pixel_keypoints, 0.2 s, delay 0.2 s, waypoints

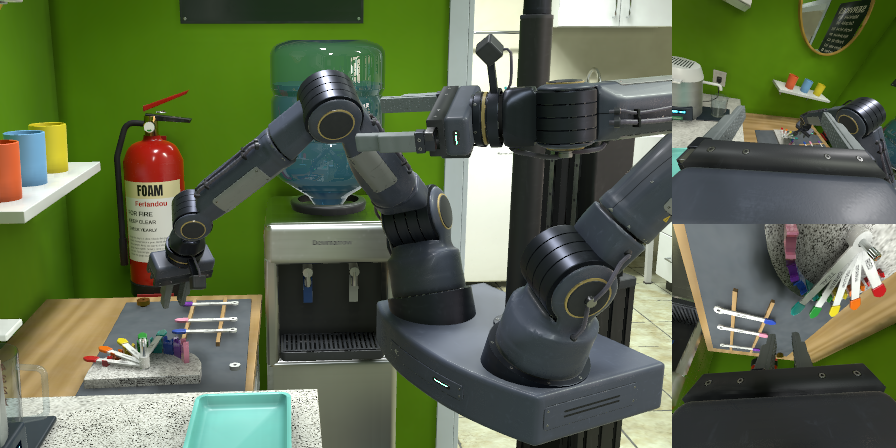R -311 144 1454, -28 72 64, -84 13 -52, 22. L 54 -127 949, -94 -1 34, 30 -50 82, 110. Base. Camera 600, 0 -97 -24

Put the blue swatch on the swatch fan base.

R378534557361603539350613528 L636342501553319501527379501 B500499500
